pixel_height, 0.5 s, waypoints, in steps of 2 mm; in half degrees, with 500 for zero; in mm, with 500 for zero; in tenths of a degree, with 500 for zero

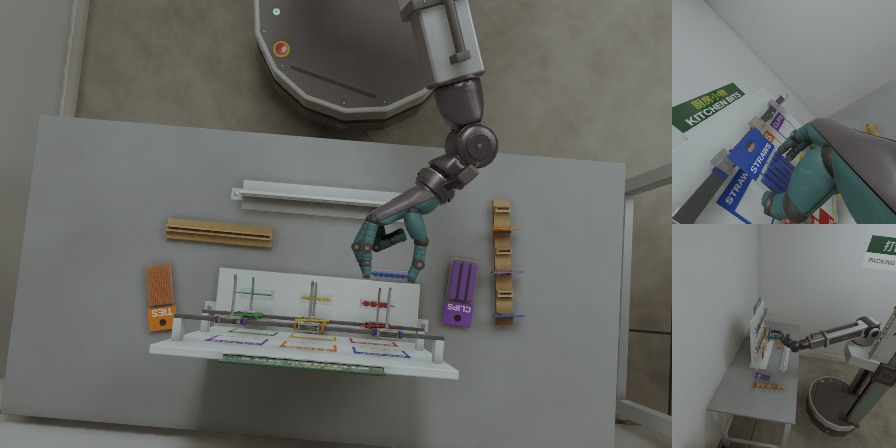R 80 1000 30, -9 9 -99, -100 0 9, 51, tips 16 13 122, 24 79 123, 7 79 123, -8 29 64, -17 31 56. Base. Camera 2066, 0 99 10, 100 0 0

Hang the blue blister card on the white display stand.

R386276533500500502485t501513498i499492499m500493498r500500498l500500501 B500500500
